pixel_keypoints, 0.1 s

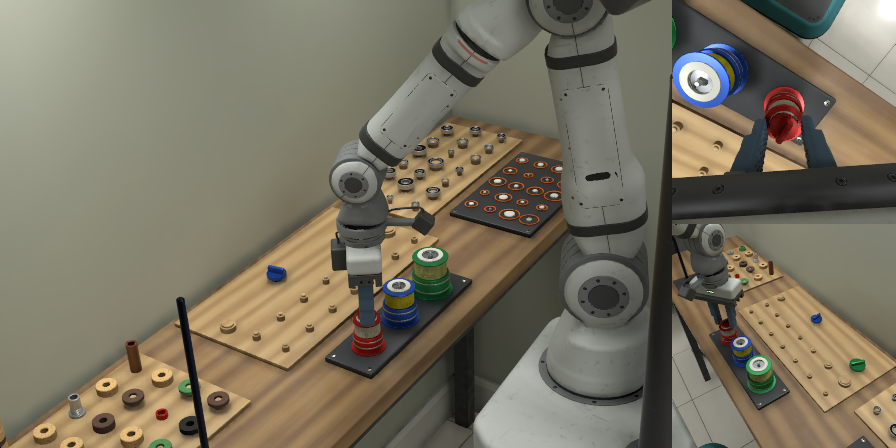R 44 123 1617, 6 86 50, 1 50 -86, 33. Camera 994, -7 -86 -50

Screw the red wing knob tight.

R525519500528607502530643498
